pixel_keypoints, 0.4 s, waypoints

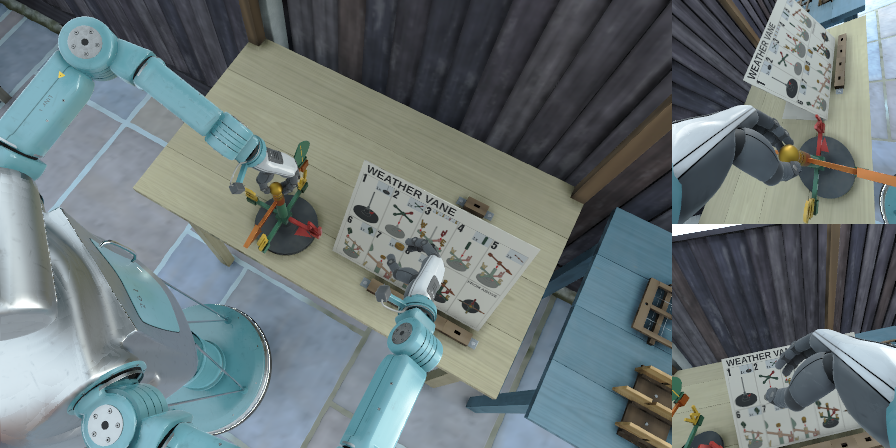R 129 56 974, -41 -38 83, 84 -51 18, 30, tips 15 24 124, 24 69 125, 7 69 125. L -135 -81 1126, -20 44 87, -94 17 -30, 23, tips 16 -28 124, 24 -66 125, 7 -65 125. Base. Camera 1266, -1 -35 -94

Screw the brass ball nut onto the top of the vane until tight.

R600585500553552500576530501t500500500i500500500m500500500 L445417492434440505445451495t499487496i499505499m500507497
